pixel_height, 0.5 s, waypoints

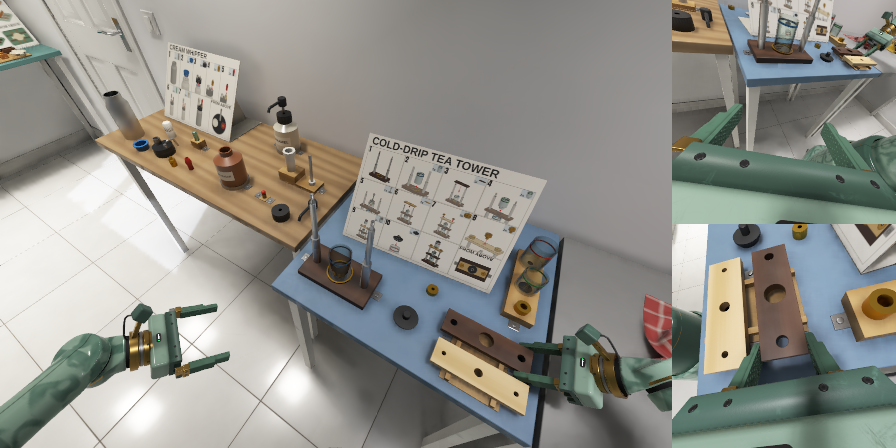R 398 641 186, -57 74 36, 53 -1 85, 57. L -255 605 236, 81 42 41, 47 -5 -88, 110. Base. Head 2 48. Camera 661, 0 74 67, 100 0 0

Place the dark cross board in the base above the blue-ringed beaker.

R524352068500498500490 B500500500 E499500
